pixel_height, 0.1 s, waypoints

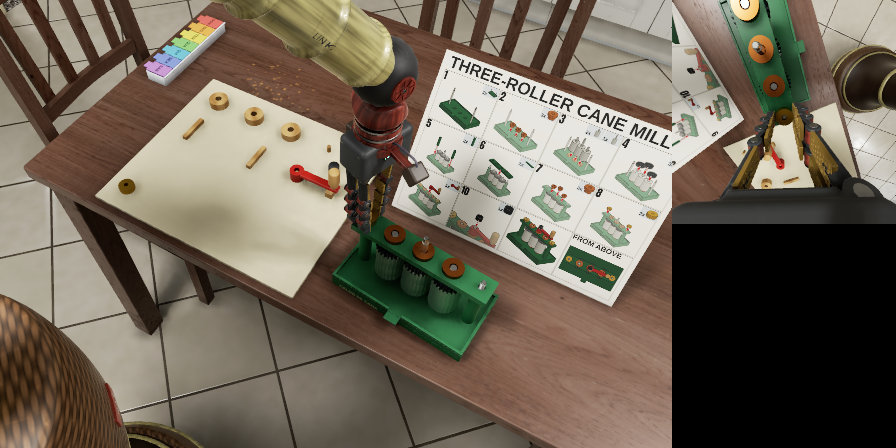R 63 740 546, 0 100 0, -78 0 -63, 27. Camera 898, 1 82 57, 100 -1 0

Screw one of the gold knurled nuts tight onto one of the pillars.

R368210156501556500491
